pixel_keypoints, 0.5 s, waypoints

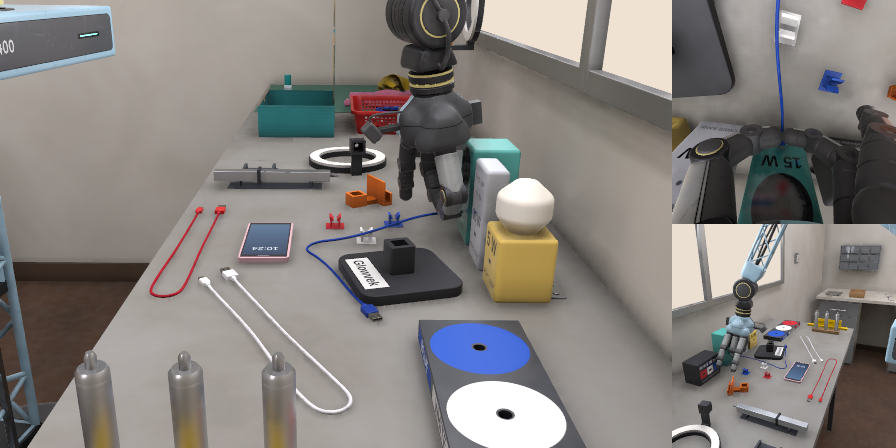R 155 -19 955, 15 90 41, -15 -39 91, 0, tips 0 -14 158, 30 102 173, 0 8 159, -30 101 173. Camera 351, 1 -94 -34

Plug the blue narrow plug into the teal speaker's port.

R599358506608480505604473505t500504499i500500500m500496498r500500500
